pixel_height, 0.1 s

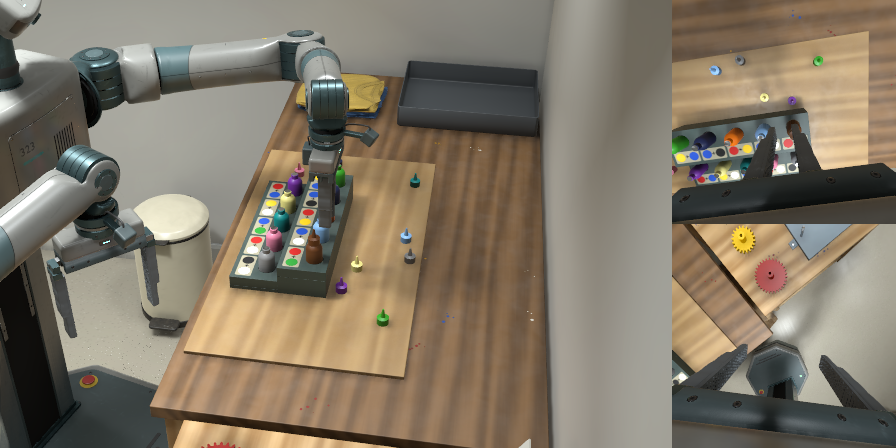R -352 963 1125, 0 100 0, -83 0 -56, 128. L -13 1039 1508, 0 100 0, -16 0 -99, 28. Base. Camera 1211, 0 57 82, 100 0 0

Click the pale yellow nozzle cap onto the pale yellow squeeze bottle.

R112311248 L345223136500500500500 B500500500
